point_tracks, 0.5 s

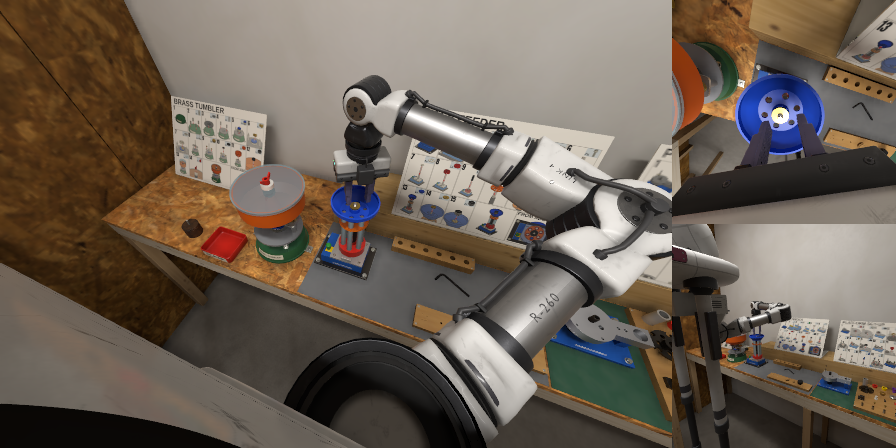R 53 -63 582, 0 64 77, 99 -13 11, 36. Base. Camera 661, 0 -64 -77
0: (361.2, 153.2, 0.490)
1: (345.7, 197.9, 0.579)
2: (368.5, 195.1, 0.585)
base: (0.000, 0.000, 0.000)

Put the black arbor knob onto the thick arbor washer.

0: (416.8, 163.2, 0.428)
1: (388.8, 214.5, 0.512)
2: (415.5, 205.0, 0.529)
